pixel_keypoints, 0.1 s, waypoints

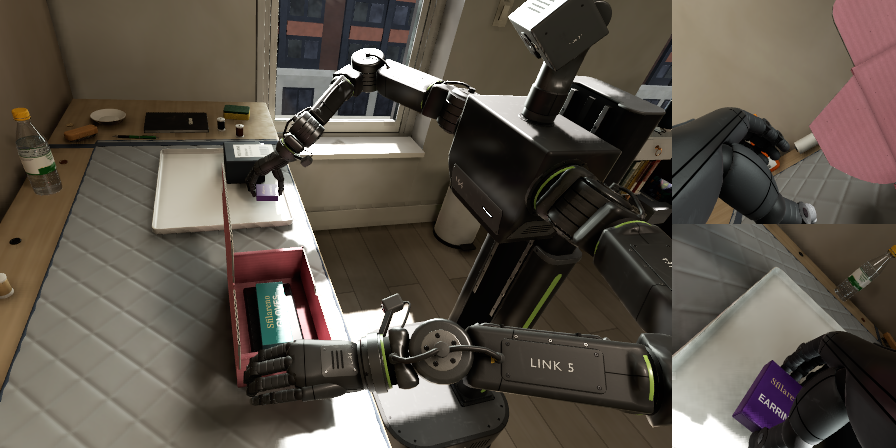R -187 -86 1059, -13 79 60, -97 3 -24, 54, tips 13 3 105, 18 70 105, 4 71 105, -11 69 103, -23 66 92. L -74 188 493, -65 50 56, 75 35 56, 53, tips 12 -6 105, 18 -72 105, 3 -72 105, -10 -73 102, -23 -74 92. Base. Camera 644, 13 -79 -60

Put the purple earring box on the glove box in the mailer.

R436390404446455410422455412t499514499i500492499m500497500r501498499l500500500 L503677497463730496417719502t500500500i500500500m500500500r500500500 B500500500
